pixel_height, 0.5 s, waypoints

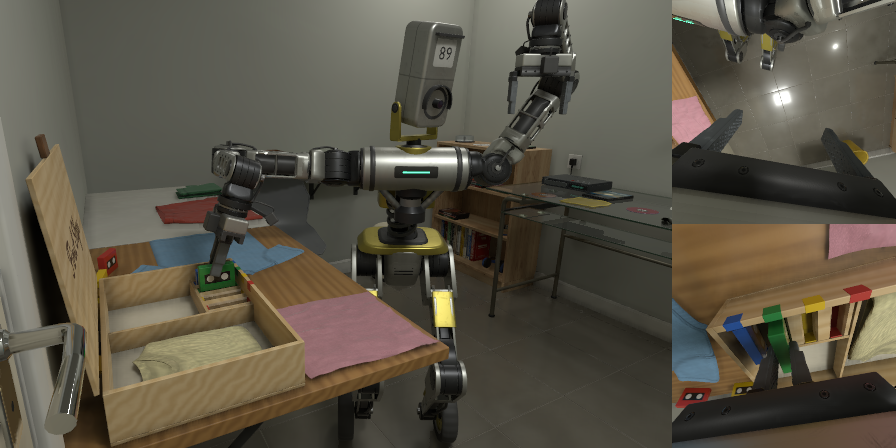R -251 336 854, -31 94 -16, 47 0 -88, 16. L 476 16 1070, 0 100 0, 100 0 -2, 110. Base. Camera 423, 0 27 96, 100 -1 0

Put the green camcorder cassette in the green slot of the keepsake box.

R214273074500500500496
